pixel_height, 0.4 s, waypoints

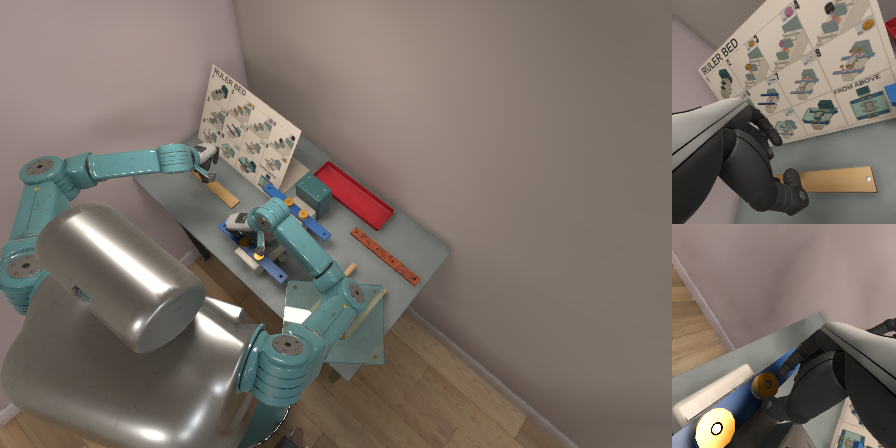R -203 1021 450, 0 100 0, -93 0 36, 18, tips 15 23 124, 15 69 125, 6 43 74. L -309 969 645, 0 100 0, -19 0 -98, 21, tips 17 -22 106, 17 -72 107, 6 -43 74. Base. Camera 1120, 6 90 44, 100 -7 0

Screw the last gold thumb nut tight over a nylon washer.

R241241099500500500501t502502500i500501500m500500500 L212170151500500500501t500500500i500500500m500500500 B500500500
